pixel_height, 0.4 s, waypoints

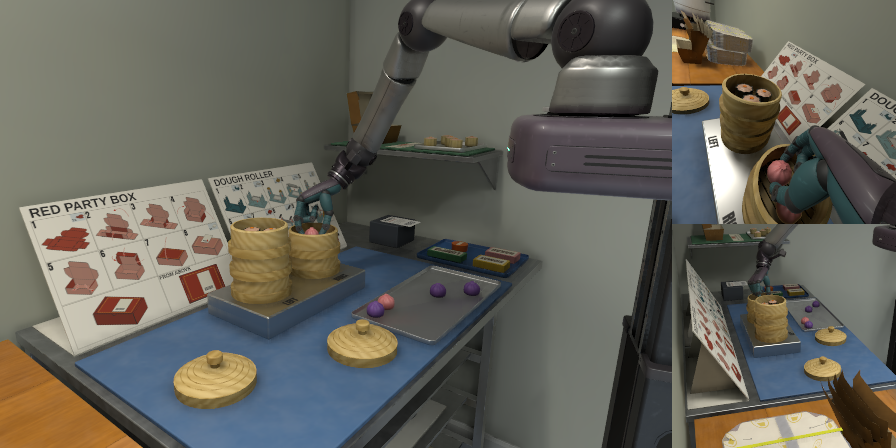R -55 310 1075, -4 95 -32, -100 -6 -5, 18, tips 15 24 124, 15 69 125, 6 43 68, -10 41 61, -21 40 55. Base. Camera 471, 0 26 97, 100 -1 0

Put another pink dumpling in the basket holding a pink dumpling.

R311239142501500500485t500504500i500497500m500500501r500500500l499500501 B499500500
